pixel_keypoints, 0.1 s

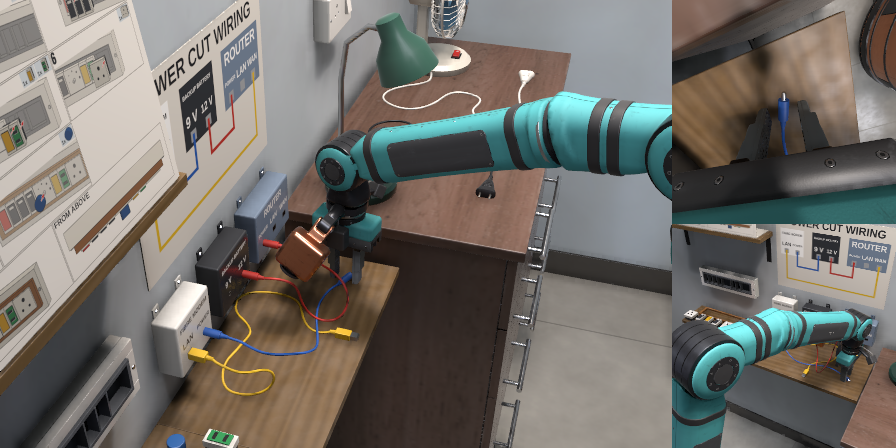R 17 86 1453, -1 84 54, 90 24 -36, 32. Base. Camera 921, 0 -82 -57

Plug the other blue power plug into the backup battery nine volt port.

R510488502500570499518577505 B500500500
